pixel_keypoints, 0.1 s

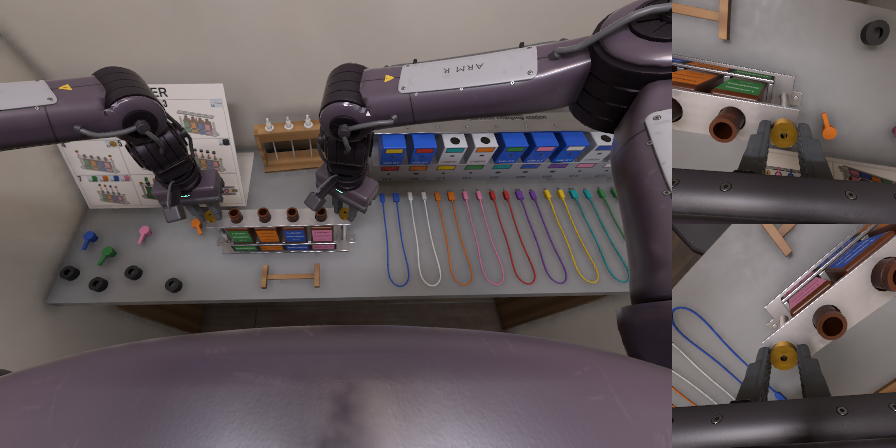R 20 -27 634, 1 48 88, -83 -48 27, 25. L -272 -20 631, 0 48 88, -99 10 -5, 25. Base. Camera 679, 0 -48 -88

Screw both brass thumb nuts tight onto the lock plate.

R510429501510485504506475498 L348434502369483506377487497 B500500500
